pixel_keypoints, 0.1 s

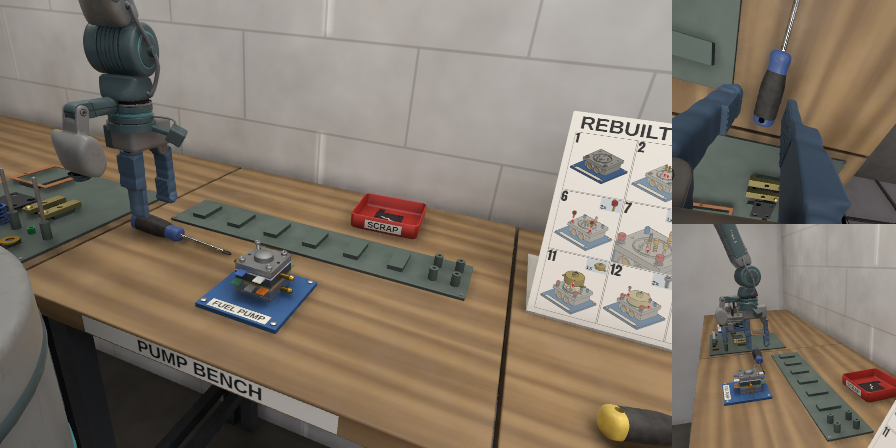R -322 -27 736, -8 90 43, -40 37 -84, 47. Base. Camera 372, 7 -90 -43

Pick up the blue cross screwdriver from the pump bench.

R301392517323484515294505517 B500500500
